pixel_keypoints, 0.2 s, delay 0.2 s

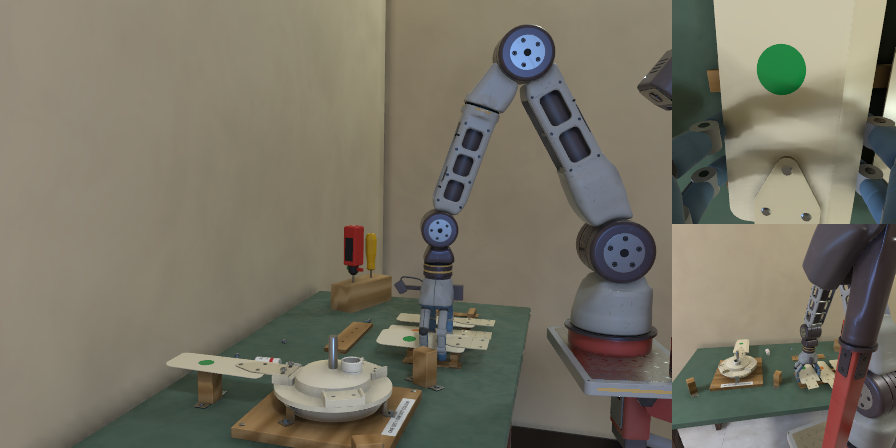R 211 257 1410, 0 99 13, 29 -13 95, 76, tips 19 -44 148, 18 49 147, -18 48 147, -18 -44 147. Base. Camera 1264, 0 -99 -13

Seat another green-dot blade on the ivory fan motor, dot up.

R600571497596663502602648492t500506500i500495500m500497500r500502500 B500500500
